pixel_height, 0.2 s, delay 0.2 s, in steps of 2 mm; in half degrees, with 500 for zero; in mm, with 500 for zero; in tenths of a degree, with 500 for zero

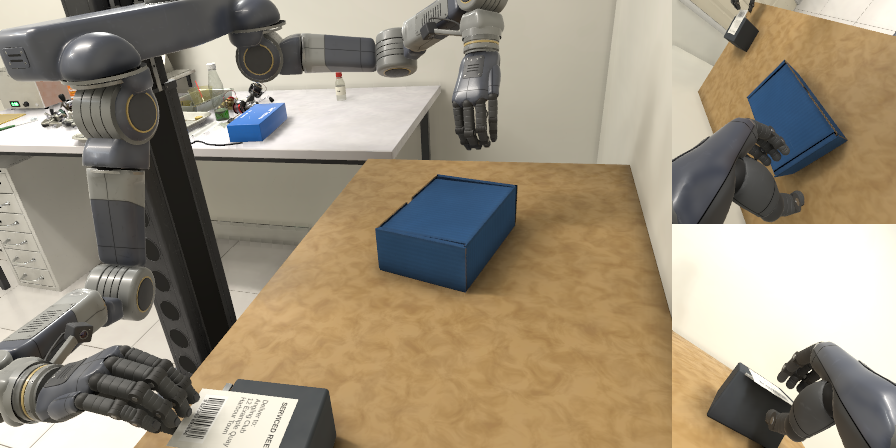R -217 407 391, 82 53 -22, 51 -85 -14, 36, tips 15 21 125, 21 72 125, 4 72 126, -13 73 121, -27 75 109. L 219 322 911, 22 97 13, 50 -23 83, 48, tips 15 -15 125, 21 -78 126, 4 -78 126, -12 -78 122, -27 -81 110. Base. Camera 1246, -6 46 88, 99 12 0

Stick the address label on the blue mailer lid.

R192414418500500500499t500500500i501500500m500500500r500501500 L476132462t500500500i500500500m500500500r500500500l500500500 B500500500
